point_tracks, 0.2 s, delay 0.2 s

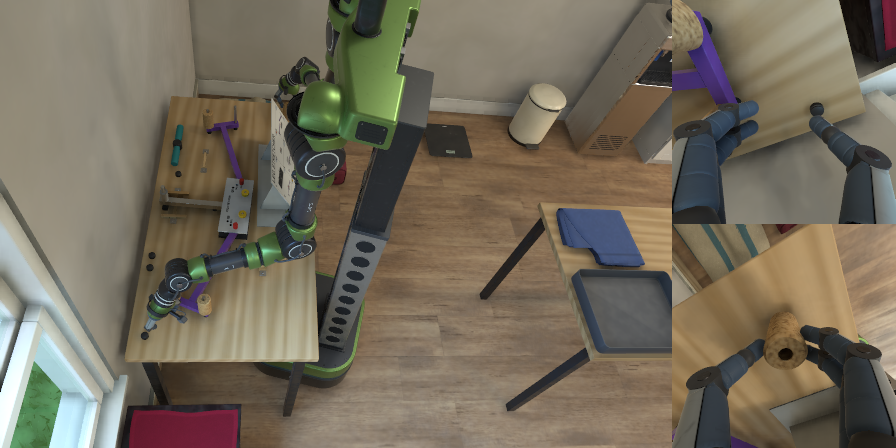R -209 -510 2269, -12 58 81, 95 31 -9, 33, tips 0 -26 145, 12 25 147, -12 25 146. L -538 289 1618, -26 44 86, -54 67 -51, 53, tips 0 36 145, 12 -34 146, -12 -35 146. Base. Camera 2446, 15 -57 -81
0: (288.1, 83.7, 2.172)
1: (281.1, 103.8, 2.271)
2: (292.6, 107.4, 2.267)
3: (0.000, -0.026, 0.145)
4: (0.012, 0.025, 0.147)
5: (-0.012, 0.025, 0.146)
10: (160.4, 304.4, 1.515)
11: (152.8, 325.3, 1.600)
12: (169.6, 307.3, 1.637)
13: (0.000, 0.036, 0.145)
14: (0.012, -0.034, 0.146)
15: (-0.012, -0.035, 0.146)
base: (0.000, 0.000, 0.000)

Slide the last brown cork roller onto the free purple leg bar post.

0: (288.3, 82.5, 2.168)
1: (283.1, 103.3, 2.266)
2: (290.9, 105.7, 2.263)
3: (0.000, 0.007, 0.129)
4: (0.012, -0.002, 0.136)
5: (-0.012, -0.002, 0.136)
10: (160.4, 304.5, 1.515)
11: (152.7, 325.5, 1.600)
12: (169.7, 307.2, 1.637)
14: (0.012, -0.035, 0.146)
